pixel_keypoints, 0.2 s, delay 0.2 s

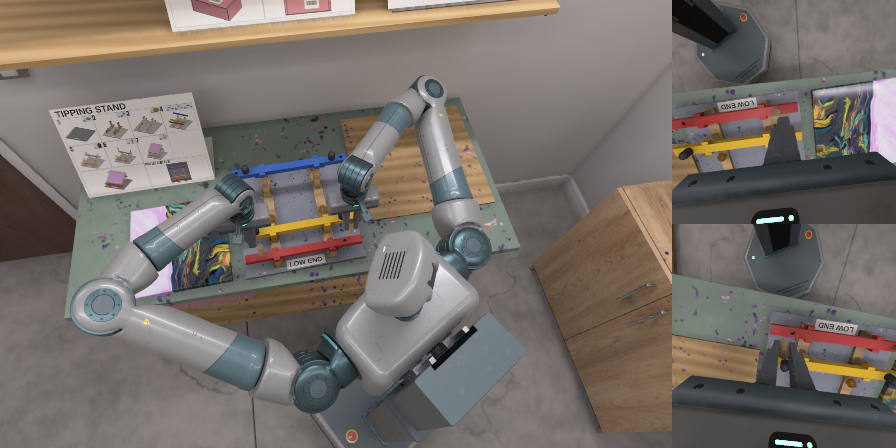R 43 1 1216, -1 46 89, -98 18 -10, 16. L -233 51 1161, -2 46 89, -98 18 -12, 0. Base. Camera 1228, 1 -46 -89

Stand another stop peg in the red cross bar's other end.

R514475500515506499508507500 L414498505416529504426526505
